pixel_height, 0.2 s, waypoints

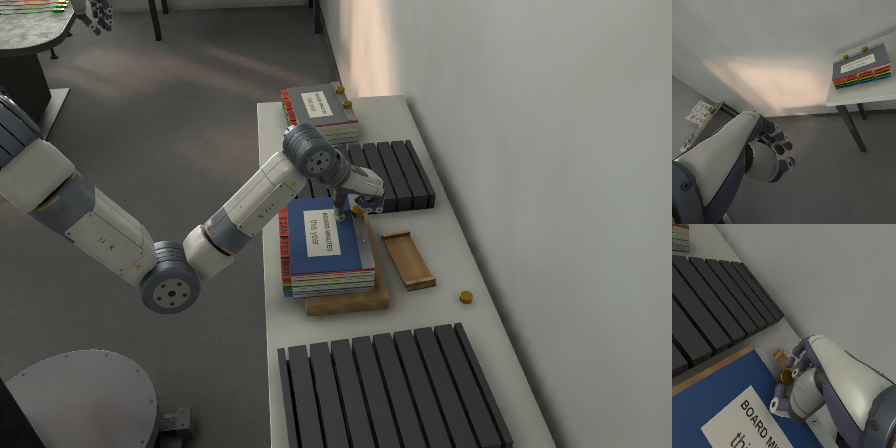R 47 722 864, 3 100 1, 86 -3 50, 15, tips 17 26 106, 17 69 108, 7 43 74, -10 40 66, -22 39 59. L -546 535 1319, 12 99 13, -67 17 -73, 10, tips 15 -35 124, 21 -59 126, 4 -60 125, -12 -60 121, -28 -62 109. Base. Camera 818, 0 65 76, 100 0 0

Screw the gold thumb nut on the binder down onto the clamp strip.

R358214096501443500501t500500500m500500499r500500499l500500500 L100026283500500500501t500500500i500500500m500500500r500500500l500500500 B500500500
